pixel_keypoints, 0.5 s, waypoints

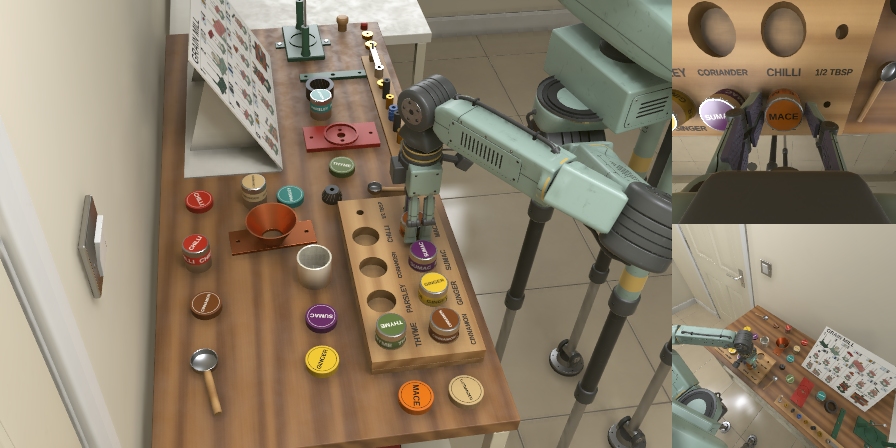R 135 -7 1310, -1 71 70, -13 -70 71, 54. Base. Camera 1817, 1 -72 -70

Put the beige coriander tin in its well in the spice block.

R555357474556466473546418479
